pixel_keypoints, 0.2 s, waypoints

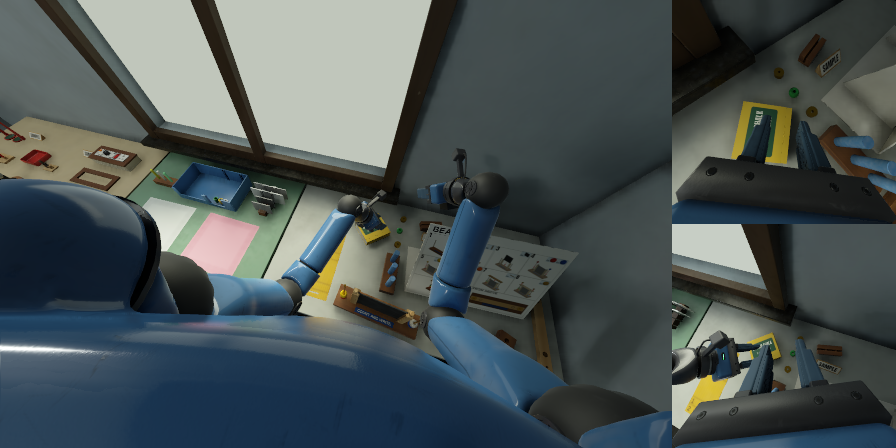R 279 -97 681, -14 -13 98, 97 -20 11, 33. L 167 -7 864, 56 20 81, 39 79 -47, 37. Base. Camera 868, 0 -50 -87

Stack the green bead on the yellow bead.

R615450500 L540485534557502531549485530 B500500500
